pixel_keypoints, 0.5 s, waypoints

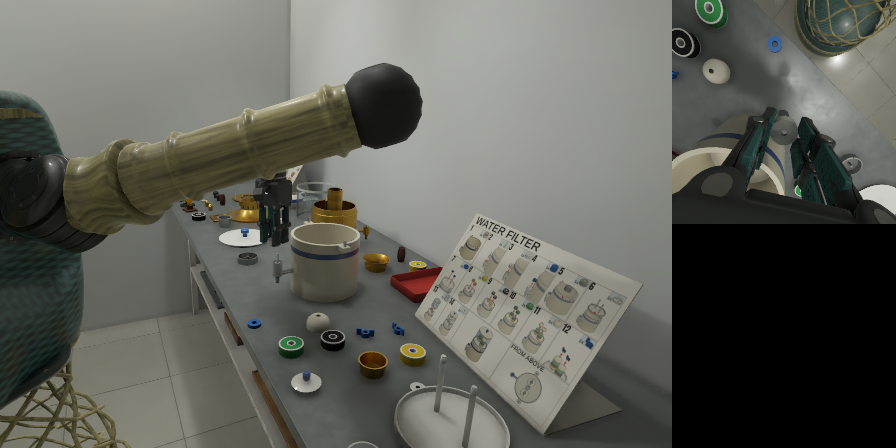R -158 30 1117, -3 95 31, -79 -22 57, 30. Base. Camera 557, 4 -95 -31

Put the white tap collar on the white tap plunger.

R440468518444536525438532510
